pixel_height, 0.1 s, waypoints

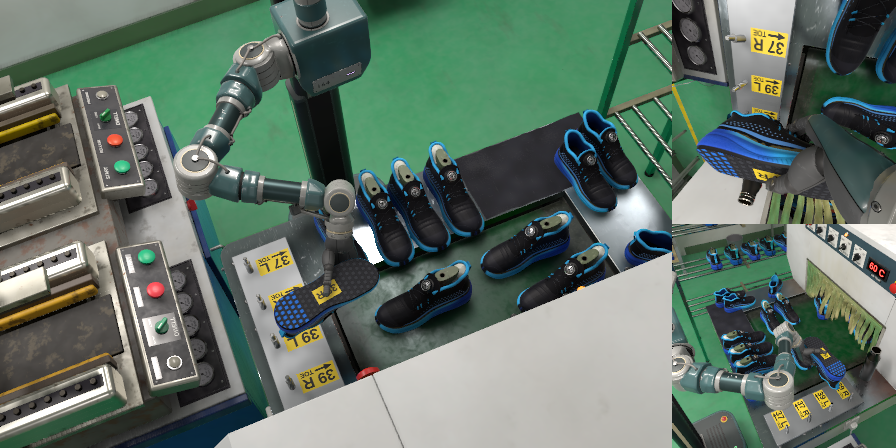R -183 1481 710, -15 22 -96, 4 98 21, 70, tips 15 10 126, 21 98 126, 4 92 126, -12 89 121, -29 91 109. Base. Camera 1711, -10 85 51, 99 11 0

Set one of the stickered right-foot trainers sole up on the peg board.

R316319222497502500484t494523497i502479502m501481498r500500500l500501500 B500500500
